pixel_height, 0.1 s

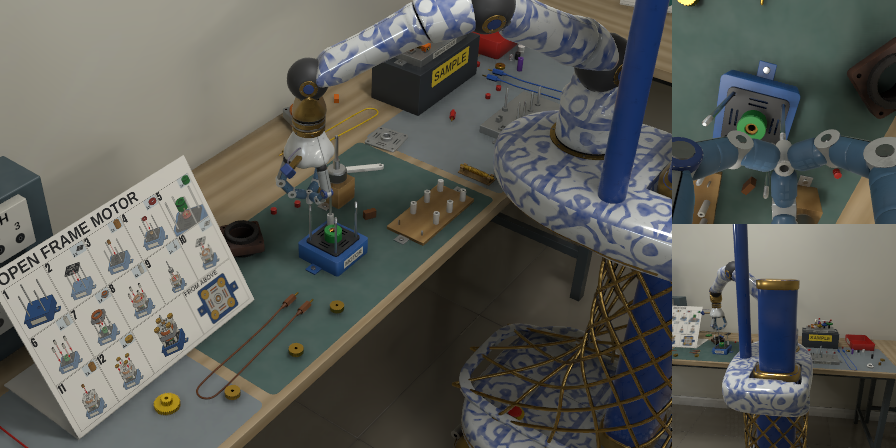R -49 1115 1517, -1 100 -1, -60 0 80, 7, tips 0 -12 132, 11 6 132, -9 5 132. Base. Camera 1257, 0 61 79, 100 0 0

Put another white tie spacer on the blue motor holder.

R309199137500500500493t500507496i491494494m509496494 B500500500
